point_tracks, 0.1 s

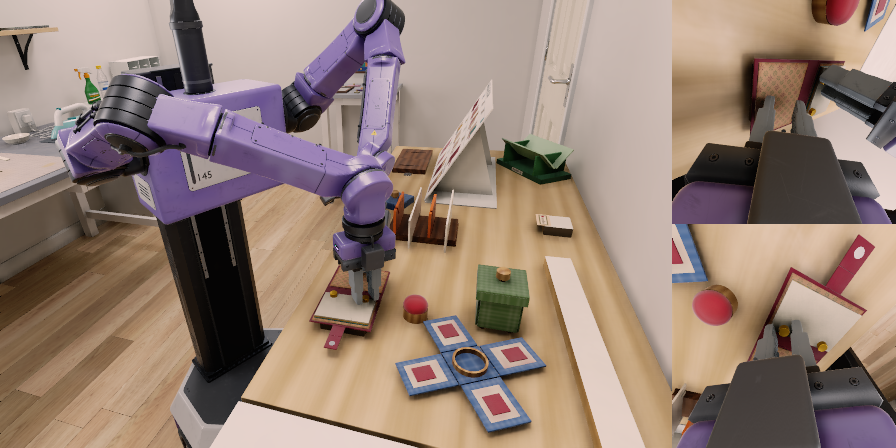R 52 123 734, 5 88 47, -94 20 -27, 21. L 49 83 815, -13 98 -18, -25 -20 -95, 25. Base. Camera 1303, -5 -88 -47
0: (362.8, 233.5, 0.678)
1: (374.6, 289.0, 0.740)
2: (353.6, 294.7, 0.729)
10: (367.1, 206.3, 0.836)
11: (357.6, 263.7, 0.794)
12: (362.1, 266.2, 0.836)
base: (0.000, 0.000, 0.000)

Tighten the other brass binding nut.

0: (363.4, 234.3, 0.677)
1: (372.4, 287.6, 0.746)
2: (356.5, 297.8, 0.722)
10: (367.5, 208.1, 0.837)
11: (357.9, 265.5, 0.795)
12: (362.4, 267.8, 0.839)
